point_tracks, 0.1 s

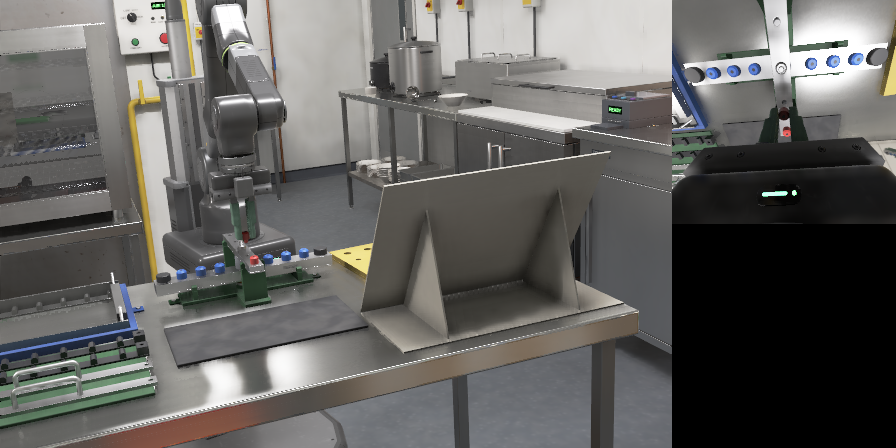R -175 16 1491, 7 96 26, 94 -15 30, 14. Base. Camera 524, -8 -96 -26
0: (237.5, 170.0, 1.460)
1: (235.3, 232.6, 1.486)
2: (252.8, 229.8, 1.496)
base: (0.000, 0.000, 0.000)

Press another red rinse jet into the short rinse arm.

0: (237.8, 170.0, 1.460)
1: (239.1, 232.0, 1.488)
2: (249.5, 230.4, 1.494)
